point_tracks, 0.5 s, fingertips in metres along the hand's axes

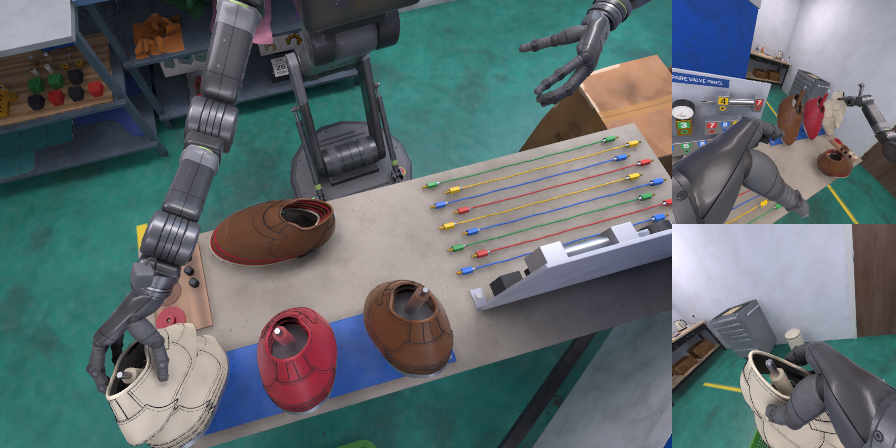R -301 237 621, 24 96 16, -96 25 -10, 62, tips 16 11 124, 21 87 125, 5 90 125, -12 110 119, -27 88 109. L 376 -293 776, -83 30 47, -7 -89 44, 96, tips 16 12 123, 21 -102 125, 3 -106 126, -13 -107 122, -27 -102 104. Base. Camera 993, -2 -38 -92
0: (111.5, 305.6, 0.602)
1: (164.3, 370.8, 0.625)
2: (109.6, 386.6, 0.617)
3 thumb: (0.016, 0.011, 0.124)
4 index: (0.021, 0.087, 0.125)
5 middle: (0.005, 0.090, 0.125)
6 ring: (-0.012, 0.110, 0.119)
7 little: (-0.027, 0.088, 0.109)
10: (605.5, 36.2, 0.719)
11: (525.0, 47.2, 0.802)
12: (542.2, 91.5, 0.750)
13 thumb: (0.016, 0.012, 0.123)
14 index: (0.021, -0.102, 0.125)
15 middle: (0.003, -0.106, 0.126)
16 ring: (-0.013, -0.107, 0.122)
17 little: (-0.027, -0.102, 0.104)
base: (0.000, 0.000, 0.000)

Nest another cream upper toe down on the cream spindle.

0: (129.3, 309.5, 0.652)
1: (175.4, 372.1, 0.668)
2: (126.0, 386.3, 0.660)
3 thumb: (0.016, 0.036, 0.120)
4 index: (0.021, 0.071, 0.124)
5 middle: (0.005, 0.082, 0.124)
6 ring: (-0.012, 0.111, 0.119)
7 little: (-0.028, 0.087, 0.109)
10: (605.7, 35.9, 0.720)
11: (525.1, 46.9, 0.802)
12: (542.4, 91.2, 0.750)
13 thumb: (0.015, 0.012, 0.123)
14 index: (0.021, -0.105, 0.125)
16 ring: (-0.013, -0.106, 0.122)
17 little: (-0.028, -0.104, 0.102)
